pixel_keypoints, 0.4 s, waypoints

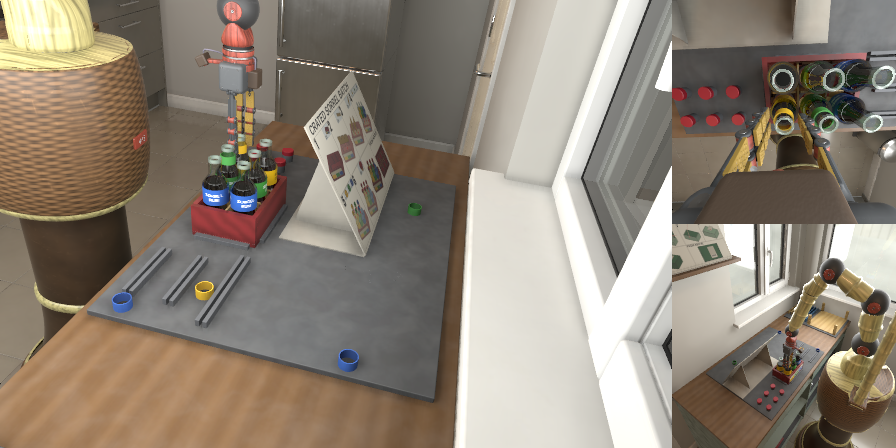R -216 -186 1157, -9 84 53, -23 50 -84, 45. Base. Camera 649, 9 -84 -53

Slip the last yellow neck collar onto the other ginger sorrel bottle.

R401267474408341479395358473 B500500500
